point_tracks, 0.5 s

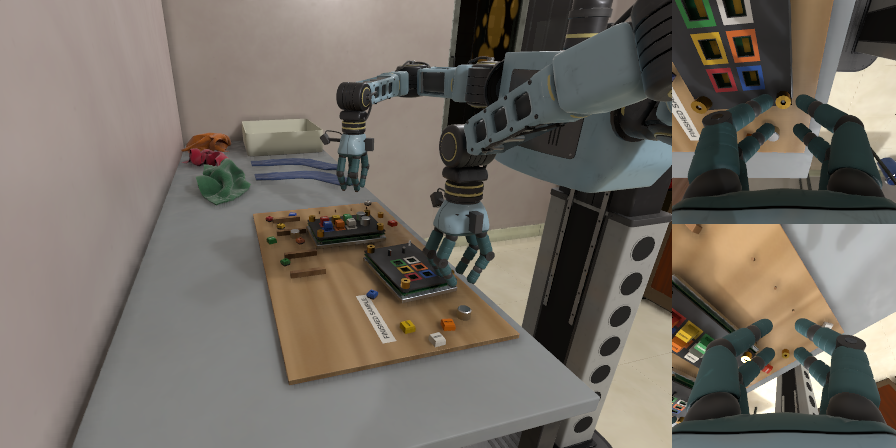R 45 -107 1037, 0 92 39, 39 -36 85, 22, tips 18 -19 131, 19 19 131, -19 19 131, -19 -19 131. L 210 85 684, 2 94 34, 96 -11 25, 22, tips 19 20 131, 19 -19 131, -19 -19 131, -19 19 131. Base. Camera 403, 0 -92 -39
0: (352.5, 137.2, 0.990)
1: (349.1, 185.0, 1.020)
2: (354.7, 180.6, 1.055)
3: (0.018, -0.019, 0.131)
4: (0.019, 0.019, 0.131)
5: (-0.019, 0.019, 0.131)
6: (-0.019, -0.019, 0.131)
10: (461.2, 206.2, 0.643)
11: (465.9, 270.2, 0.689)
12: (444.4, 273.7, 0.679)
13: (0.019, 0.020, 0.131)
14: (0.019, -0.019, 0.131)
15: (-0.019, -0.019, 0.131)
16: (-0.019, 0.019, 0.131)
base: (0.000, 0.000, 0.000)

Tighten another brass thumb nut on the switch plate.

0: (352.5, 137.1, 0.990)
1: (349.2, 185.0, 1.019)
2: (354.7, 180.6, 1.055)
3: (0.018, -0.020, 0.131)
10: (464.2, 203.8, 0.653)
11: (457.0, 261.0, 0.719)
12: (462.8, 272.8, 0.680)
13: (0.019, 0.020, 0.130)
15: (-0.019, -0.018, 0.131)
16: (-0.019, 0.018, 0.131)
